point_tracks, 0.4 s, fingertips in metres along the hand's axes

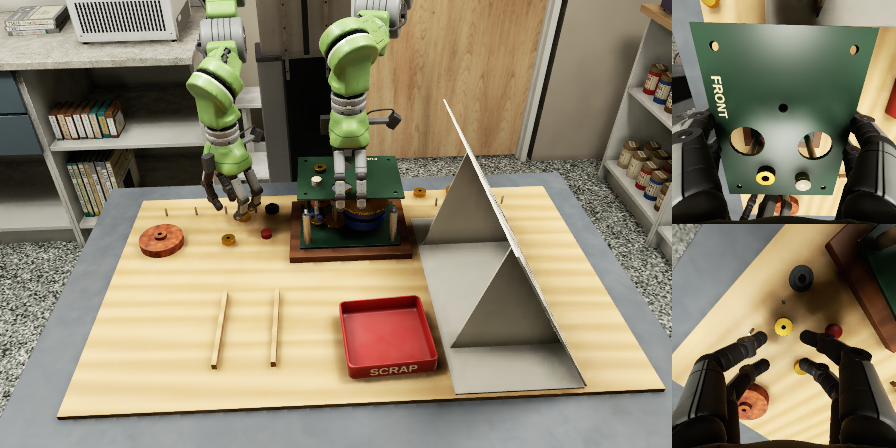R -202 -38 1094, 2 79 62, 79 37 -49, 35, tips 18 -26 146, 18 26 146, -18 26 146, -18 -26 147. L 23 -80 1026, 1 78 62, 4 62 -78, 126, tips 19 74 145, 18 -76 144, -18 -76 144, -18 73 145. Base. Camera 698, -2 -79 -61
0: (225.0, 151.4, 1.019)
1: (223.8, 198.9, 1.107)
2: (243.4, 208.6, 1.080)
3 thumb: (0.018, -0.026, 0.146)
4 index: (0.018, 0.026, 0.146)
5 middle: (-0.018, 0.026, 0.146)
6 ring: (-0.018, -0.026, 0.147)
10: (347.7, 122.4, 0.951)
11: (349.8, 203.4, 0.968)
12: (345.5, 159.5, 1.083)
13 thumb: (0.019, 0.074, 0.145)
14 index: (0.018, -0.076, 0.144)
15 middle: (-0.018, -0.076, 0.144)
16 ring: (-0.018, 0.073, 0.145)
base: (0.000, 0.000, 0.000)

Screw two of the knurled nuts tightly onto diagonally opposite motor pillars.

0: (225.0, 151.2, 1.020)
1: (223.7, 198.6, 1.107)
2: (243.5, 208.4, 1.080)
4 index: (0.018, 0.026, 0.147)
5 middle: (-0.018, 0.026, 0.147)
10: (347.8, 124.3, 0.954)
11: (350.1, 203.8, 0.973)
12: (345.9, 162.4, 1.083)
13 thumb: (0.018, 0.020, 0.149)
14 index: (0.020, -0.012, 0.147)
15 middle: (-0.016, -0.006, 0.145)
16 ring: (-0.016, 0.016, 0.148)
